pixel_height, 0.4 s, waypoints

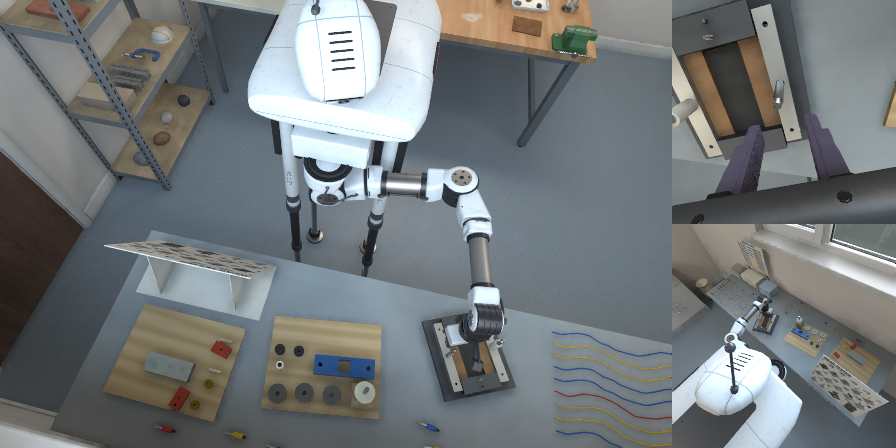R 365 1117 257, 0 100 0, -98 0 -18, 38. Base. Camera 1284, 3 87 49, 100 -3 0

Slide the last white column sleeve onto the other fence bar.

R399348149500500501500 B500500500
